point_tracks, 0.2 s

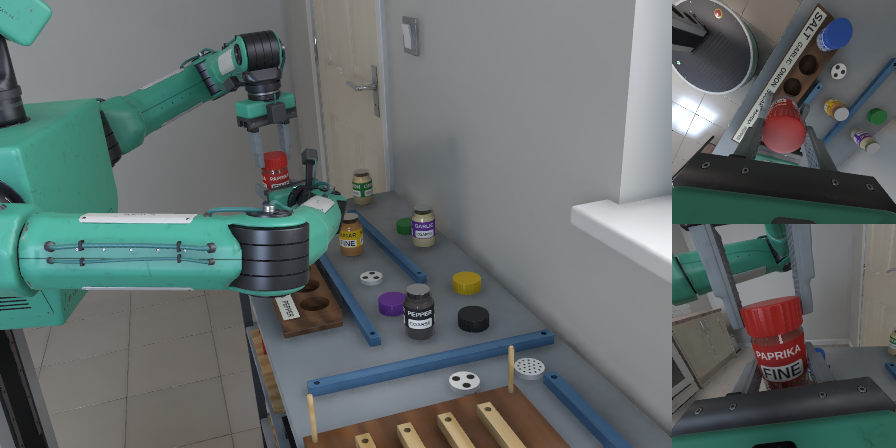R -128 -78 1364, -52 -28 81, 85 -27 46, 53. L -127 -133 1327, 9 92 39, 76 -31 56, 52. Base. Camera 639, -9 -92 -38
0: (300.5, 199.6, 1.267)
1: (256.7, 189.4, 1.348)
2: (288.2, 180.9, 1.381)
10: (263.8, 96.9, 1.281)
11: (286.3, 151.8, 1.347)
12: (256.7, 161.1, 1.306)
base: (0.000, 0.000, 0.000)

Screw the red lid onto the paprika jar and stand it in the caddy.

0: (300.5, 199.9, 1.267)
1: (257.1, 189.5, 1.348)
2: (287.7, 181.2, 1.380)
10: (264.3, 96.6, 1.281)
11: (287.6, 153.8, 1.332)
12: (256.5, 158.3, 1.323)
